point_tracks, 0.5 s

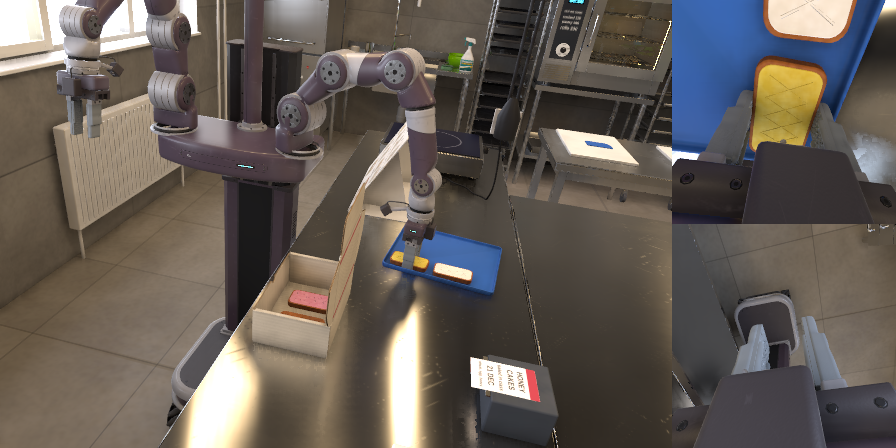R -555 -208 1114, -13 93 34, -96 -20 19, 34. L 200 94 1337, -10 88 46, -38 39 -83, 55. Base. Camera 691, 9 -89 -46
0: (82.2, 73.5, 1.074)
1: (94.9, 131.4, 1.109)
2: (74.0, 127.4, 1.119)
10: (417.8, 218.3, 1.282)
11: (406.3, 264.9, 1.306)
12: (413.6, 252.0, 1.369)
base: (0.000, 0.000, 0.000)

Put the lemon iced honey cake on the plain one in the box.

0: (82.1, 73.4, 1.074)
1: (94.8, 131.3, 1.109)
2: (73.9, 127.3, 1.120)
10: (403.8, 197.7, 1.260)
11: (392.9, 244.8, 1.288)
12: (399.9, 233.8, 1.344)
